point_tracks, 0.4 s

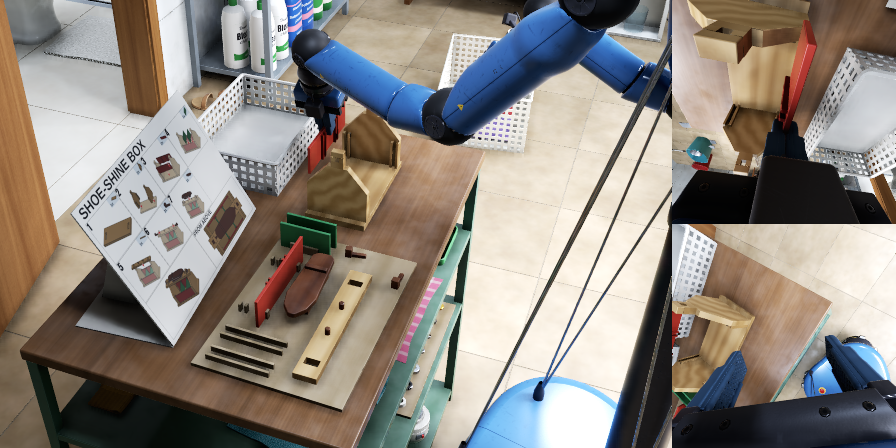R 315 -276 1911, -38 59 71, 89 3 45, 94. L -19 -202 1866, 12 54 83, -93 -22 28, 5. Base. Camera 1152, 1 -79 -61
0: (514.2, 50.4, 1.825)
1: (462.2, 89.3, 1.885)
2: (506.7, 94.6, 1.936)
10: (318.1, 85.8, 1.767)
11: (320.2, 123.7, 1.870)
12: (331.5, 126.1, 1.863)
base: (0.000, 0.000, 0.000)

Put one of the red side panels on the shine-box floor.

0: (514.4, 50.4, 1.825)
1: (462.3, 89.3, 1.885)
2: (506.9, 94.6, 1.936)
10: (320.8, 83.9, 1.781)
11: (323.7, 121.9, 1.884)
12: (332.7, 123.7, 1.878)
